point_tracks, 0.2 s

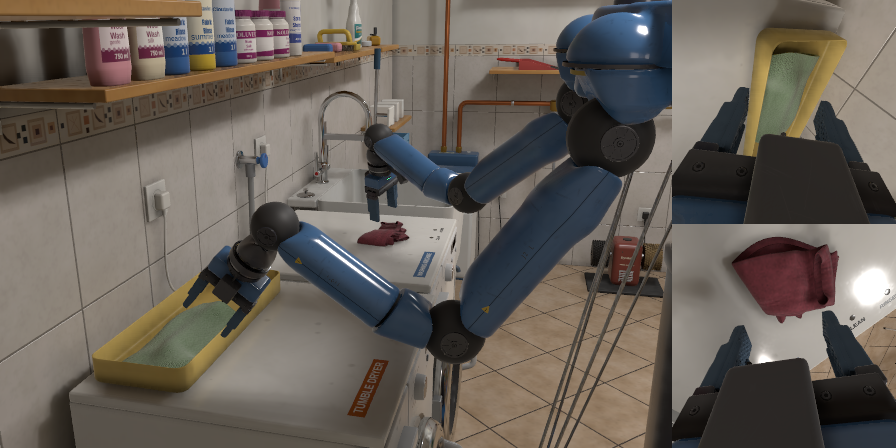R 134 -40 1914, 10 84 53, 61 -47 64, 77. L -214 152 1155, -54 67 51, -79 -62 -2, 70. Base. Camera 1471, -2 -96 -29
0: (379.9, 171.1, 1.850)
1: (372.7, 216.7, 1.883)
2: (392.1, 201.0, 1.945)
10: (242.3, 267.8, 1.093)
11: (188.1, 296.1, 1.154)
12: (230.0, 328.9, 1.156)
base: (0.000, 0.000, 0.000)

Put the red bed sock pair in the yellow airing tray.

0: (379.0, 172.5, 1.853)
1: (371.9, 218.0, 1.885)
2: (391.2, 202.3, 1.947)
10: (242.3, 267.8, 1.094)
11: (188.1, 296.0, 1.154)
12: (230.1, 328.8, 1.156)
